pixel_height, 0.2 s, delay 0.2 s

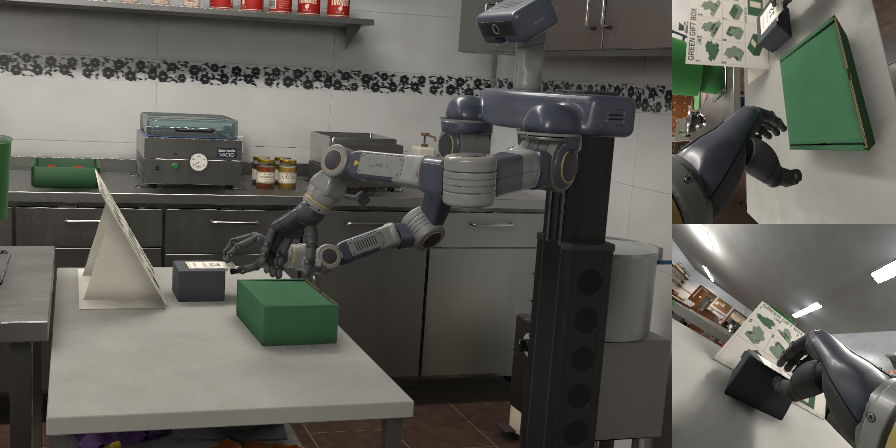R -225 466 2234, -83 50 -24, -49 -86 -14, 16, tips 15 32 124, 21 63 125, 4 63 125, -13 62 122, -27 65 110. L -68 394 1853, -8 92 -39, 74 -20 -64, 66, tips 15 -6 125, 21 -87 126, 4 -87 125, -13 -89 121, -27 -90 109. Base. Camera 544, 1 16 99, 100 -5 0

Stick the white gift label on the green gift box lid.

R231263078500500500487t500506500i500492500m500493500r500492500l500490500 L291270150500500500499t500500500i500500500m500499500r500500500l500500500 B500500500
